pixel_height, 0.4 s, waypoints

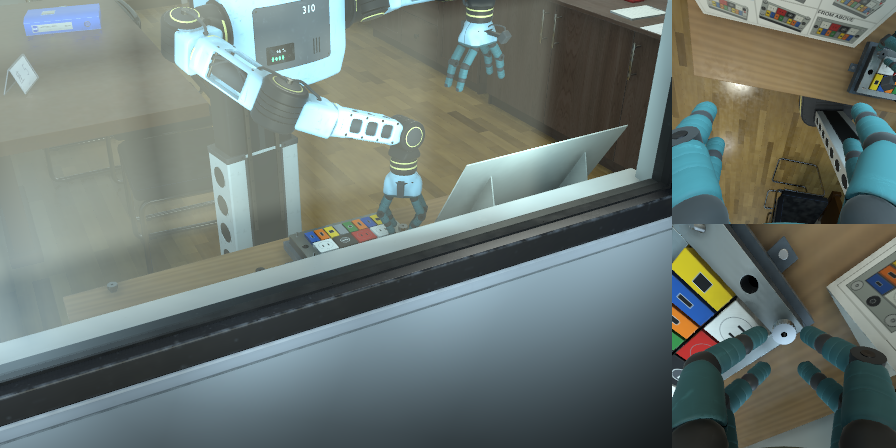R 123 898 1513, -1 100 -8, 98 0 -20, 27, tips 19 -21 131, 19 22 131, -19 21 131, -19 -21 131. L 304 628 1722, 0 100 0, -81 0 -59, 112, tips 19 66 131, 19 -66 131, -19 -66 131, -19 66 131. Base. Camera 966, -1 51 86, 100 3 0

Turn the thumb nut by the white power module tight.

R405226066500443500500t500500500i500500500m500500500r500500500 L474076337500500500500 B500500500
